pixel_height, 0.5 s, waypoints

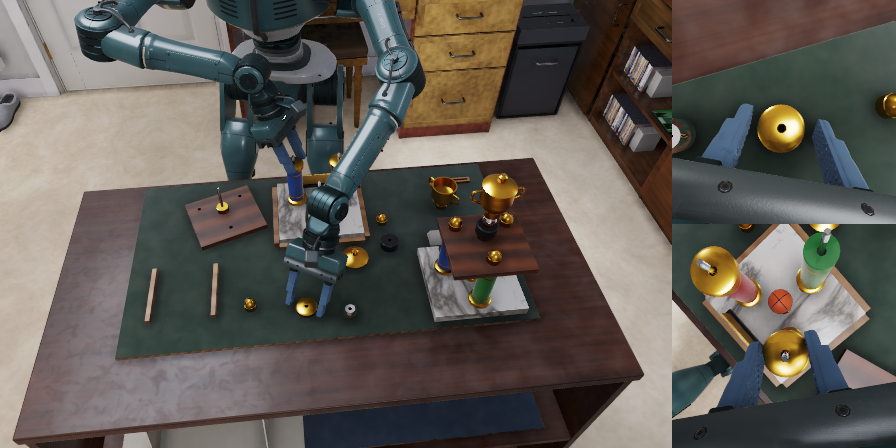R -92 771 849, 33 93 -16, -39 -1 -92, 38. L -64 897 570, -22 85 -48, -91 0 42, 57. Base. Camera 925, 0 76 66, 100 1 0

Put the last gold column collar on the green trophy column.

R294161150500500500490 L305303028500500500474 B500500500
